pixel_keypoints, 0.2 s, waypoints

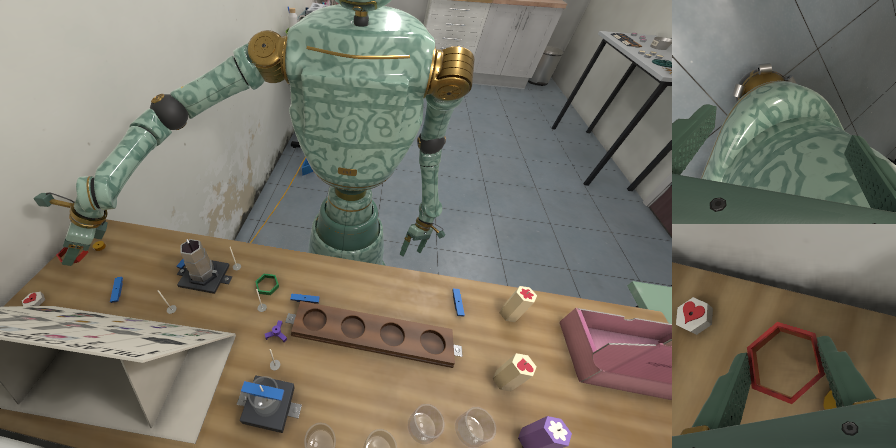R -671 68 787, -63 66 40, -32 -70 64, 56. L 327 119 1347, -27 87 41, -77 6 -64, 110. Base. Camera 1522, 3 -69 -72

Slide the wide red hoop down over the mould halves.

R255480485238547484241518475 L584504500 B500500500
